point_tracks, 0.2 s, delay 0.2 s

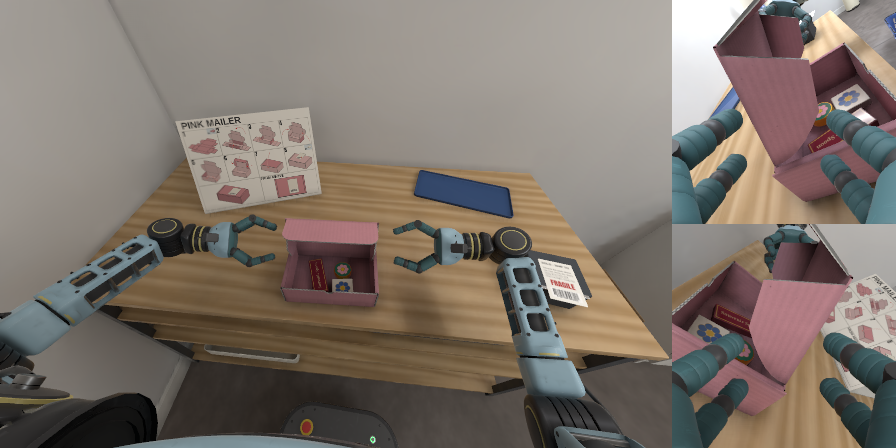R 152 52 561, -96 2 28, -1 -100 3, 53, tips 19 -35 131, 19 35 132, -19 35 131, -19 -35 131. L -162 43 576, 98 6 21, -3 99 -12, 56, tips 19 37 131, 19 -36 131, -19 -36 131, -19 36 131. Base. Head 8 48. Camera 1396, 0 -67 -74
0: (454.2, 245.2, 0.528)
1: (399.1, 260.2, 0.560)
2: (398.5, 229.5, 0.562)
3: (0.019, -0.035, 0.131)
4: (0.019, 0.035, 0.132)
5: (-0.019, 0.035, 0.131)
6: (-0.019, -0.035, 0.131)
10: (216.0, 238.5, 0.551)
11: (268.0, 256.3, 0.572)
12: (270.1, 225.2, 0.581)
13: (0.019, 0.037, 0.131)
14: (0.019, -0.036, 0.131)
15: (-0.019, -0.036, 0.131)
16: (-0.019, 0.036, 0.131)
base: (0.000, 0.000, 0.000)
head: (0.139, 0.837)

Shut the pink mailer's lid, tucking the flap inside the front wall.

0: (454.3, 207.7, 0.512)
1: (408.4, 243.2, 0.554)
2: (396.3, 218.1, 0.523)
3: (0.019, -0.036, 0.131)
4: (0.019, 0.036, 0.132)
5: (-0.019, 0.036, 0.131)
6: (-0.019, -0.037, 0.131)
10: (225.2, 248.8, 0.582)
11: (270.3, 265.5, 0.557)
12: (276.7, 237.6, 0.606)
13: (0.019, 0.038, 0.131)
14: (0.019, -0.038, 0.131)
15: (-0.019, -0.038, 0.131)
16: (-0.019, 0.038, 0.131)
